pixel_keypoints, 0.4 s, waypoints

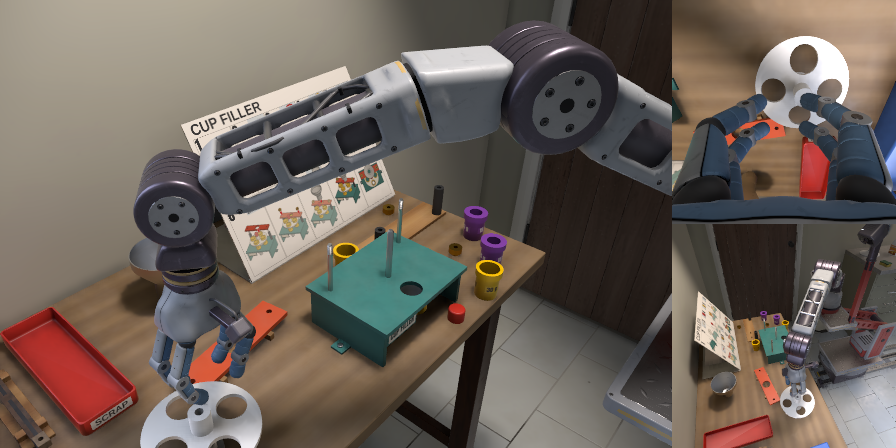R -156 184 712, 1 84 55, -68 41 -61, 36, tips 18 -26 147, 18 26 146, -18 26 146, -18 -26 146. Base. Camera 657, -1 -84 -55

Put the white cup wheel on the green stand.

R332624480368715484327758479i500501500m500501500r500499500 B500500500
